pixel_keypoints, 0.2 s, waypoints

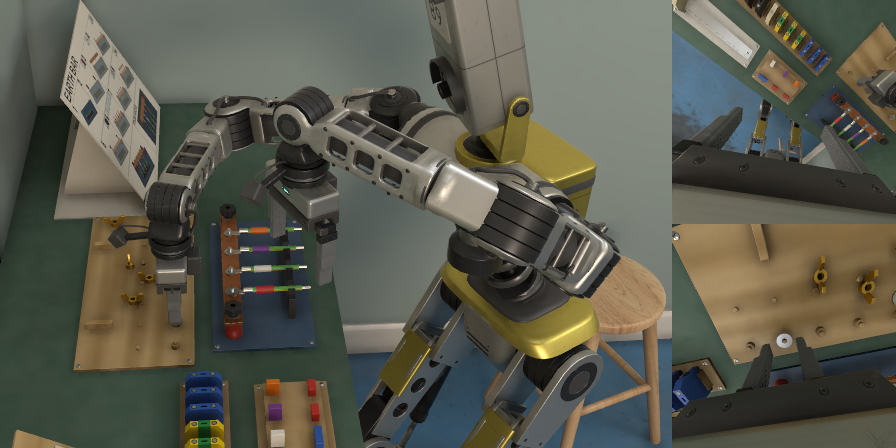R -267 137 1699, -4 81 59, -11 -59 80, 34. L -49 36 1389, -4 81 58, -54 -51 67, 110. Base. Camera 1152, 4 -81 -58

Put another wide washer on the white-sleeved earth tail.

R337538502339640501339608501 B500500500
